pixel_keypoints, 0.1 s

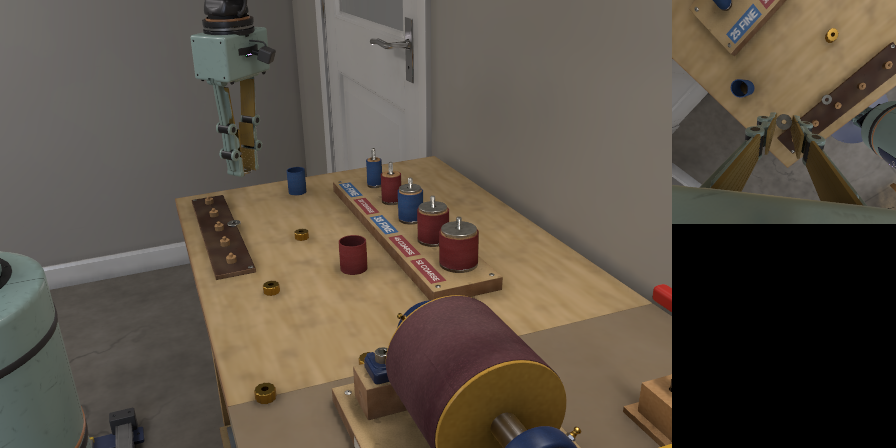R -178 -122 1297, 4 91 41, -54 37 -76, 30. Base. Camera 1300, -6 -91 -41

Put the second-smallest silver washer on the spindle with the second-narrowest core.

R426306486439395484425405488 B500500500
